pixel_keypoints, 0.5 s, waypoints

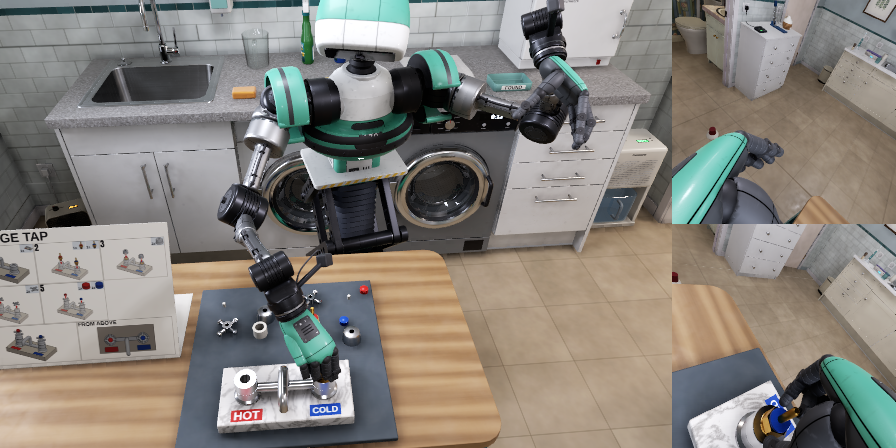R -25 272 954, 7 74 67, 61 50 -62, 20, tips 15 23 124, 15 71 125, 6 44 74, -10 40 66, -22 39 59. L 389 -179 921, -49 87 -7, -84 -46 28, 96, tips 15 12 123, 21 -106 124, 4 -106 125, -13 -107 122, -28 -104 102. Base. Camera 923, -1 -78 -63

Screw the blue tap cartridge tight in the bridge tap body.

R481658500480706498492721505t500502500i500493500m500500500r500500499l500500499 L738272500679335500740374500 B500500500
